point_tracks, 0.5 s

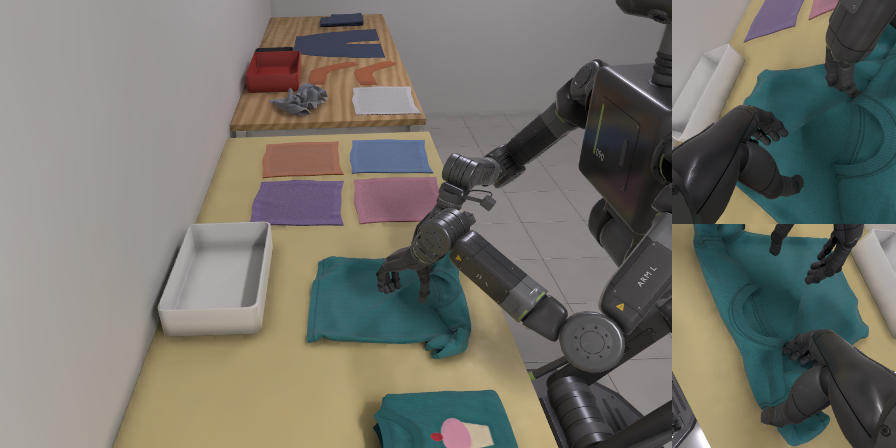R 256 85 1344, 25 74 63, -82 51 -28, 80, tips 15 -1 125, 21 94 126, 4 94 125, -13 95 122, -28 95 106. L 157 145 1201, 9 87 49, 70 30 -65, 58, tips 15 -11 124, 21 -83 126, 4 -85 125, -12 -86 121, -28 -87 109. Base. Camera 823, -3 -85 -53
0: (434.2, 221.2, 1.268)
1: (456.6, 247.2, 1.357)
2: (424.9, 268.9, 1.330)
3: (0.015, -0.001, 0.125)
4: (0.021, 0.094, 0.126)
5: (0.004, 0.094, 0.125)
6: (-0.013, 0.095, 0.122)
7: (-0.028, 0.095, 0.106)
10: (406.2, 242.9, 1.142)
11: (422.1, 297.0, 1.176)
12: (393.7, 283.3, 1.227)
13: (0.015, -0.011, 0.124)
14: (0.021, -0.083, 0.126)
15: (0.004, -0.085, 0.125)
16: (-0.012, -0.086, 0.121)
17: (-0.028, -0.087, 0.109)
base: (0.000, 0.000, 0.000)

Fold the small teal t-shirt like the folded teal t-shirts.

0: (434.2, 221.2, 1.268)
1: (456.6, 247.2, 1.357)
2: (425.0, 268.9, 1.330)
6: (-0.012, 0.095, 0.122)
10: (381.8, 239.9, 1.189)
11: (392.1, 293.4, 1.223)
12: (370.8, 275.3, 1.281)
13: (0.015, -0.009, 0.124)
14: (0.021, -0.084, 0.126)
16: (-0.012, -0.085, 0.121)
17: (-0.028, -0.088, 0.109)
